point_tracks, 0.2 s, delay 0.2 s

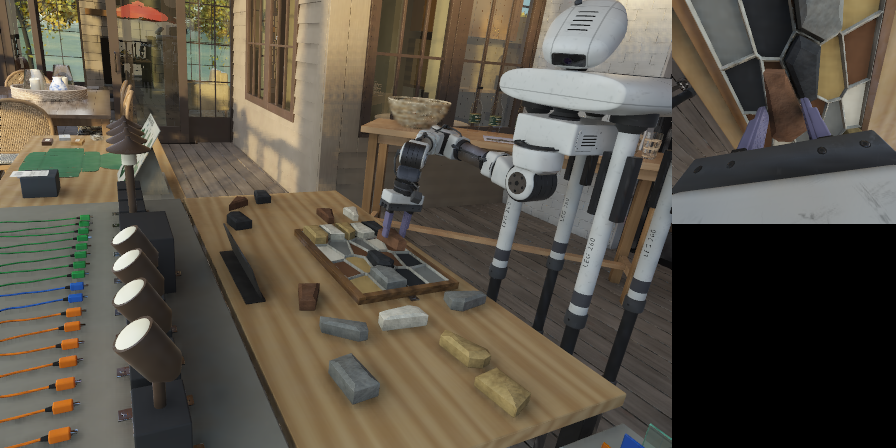R 163 25 1319, -19 93 32, -89 -3 -46, 46. Base. Camera 564, 8 -93 -35
0: (403.2, 191.4, 1.281)
1: (402.6, 232.2, 1.334)
2: (383.2, 231.7, 1.303)
base: (0.000, 0.000, 0.000)

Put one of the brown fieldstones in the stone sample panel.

0: (402.9, 193.9, 1.284)
1: (400.5, 234.4, 1.335)
2: (384.7, 234.2, 1.309)
